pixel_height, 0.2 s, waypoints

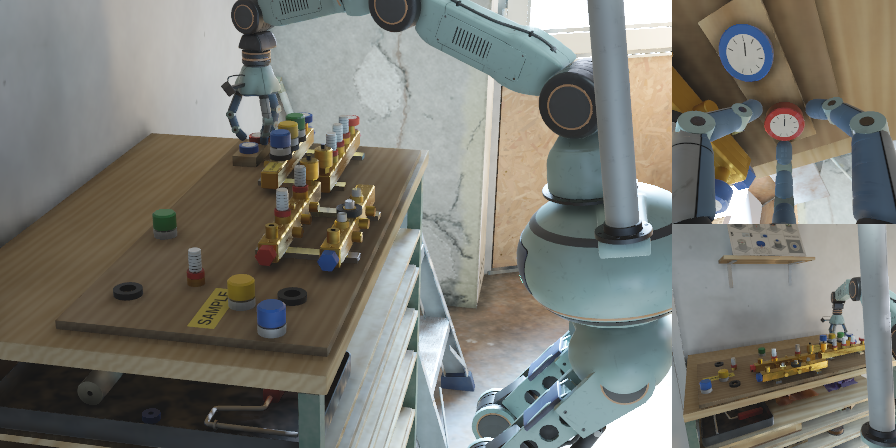R -165 647 2145, 0 100 -1, -40 1 92, 49, tips 0 -33 147, 29 16 146, -28 17 146. Base. Camera 700, 0 37 93, 100 0 0

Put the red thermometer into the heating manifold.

R258133053500500500493t500506500i495497500m504497500 B500500500
